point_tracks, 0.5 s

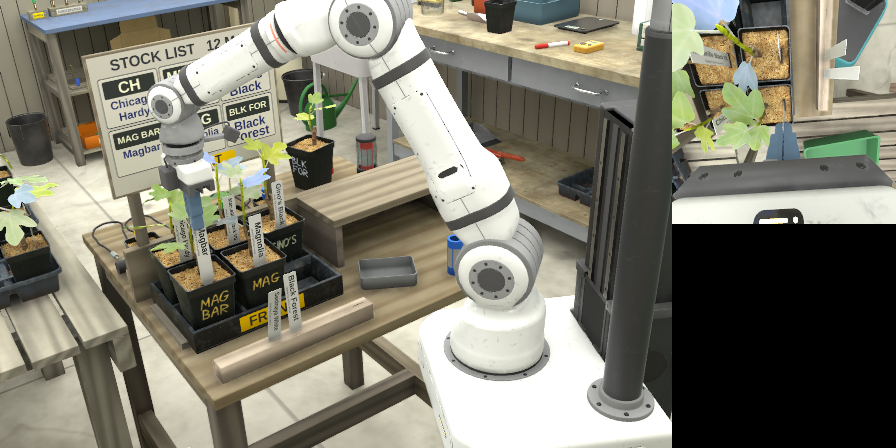R -246 -4 1313, 7 89 45, 55 34 -76, 0. Base. Camera 822, -7 -89 -45
0: (184.2, 157.5, 1.259)
1: (193.1, 218.9, 1.321)
2: (197.7, 222.8, 1.306)
base: (0.000, 0.000, 0.000)

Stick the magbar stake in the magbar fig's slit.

0: (187.4, 179.3, 1.277)
1: (196.0, 238.8, 1.339)
2: (200.6, 242.9, 1.324)
